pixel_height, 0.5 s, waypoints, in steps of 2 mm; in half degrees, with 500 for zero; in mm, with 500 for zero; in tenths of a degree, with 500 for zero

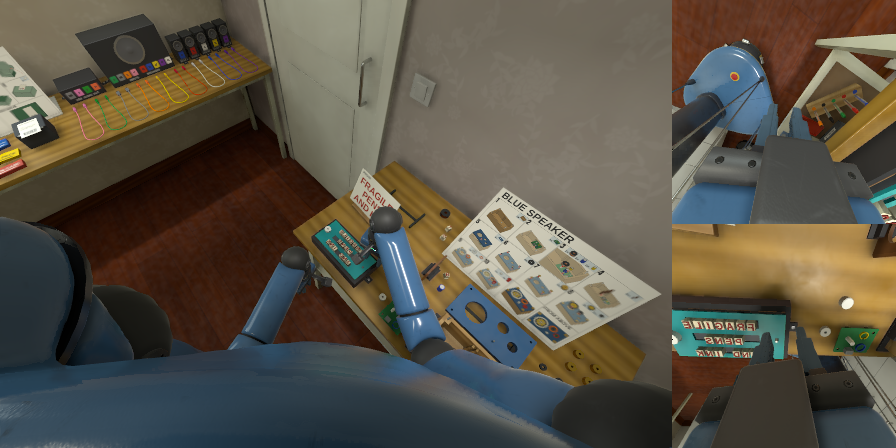R 120 777 334, -1 100 0, 80 0 -60, 34. L -108 890 282, 0 100 0, 51 0 86, 20. Base. Camera 1642, 0 86 51, 100 0 0

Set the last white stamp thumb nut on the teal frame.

R383282425500420499500 L303285376 B500500500
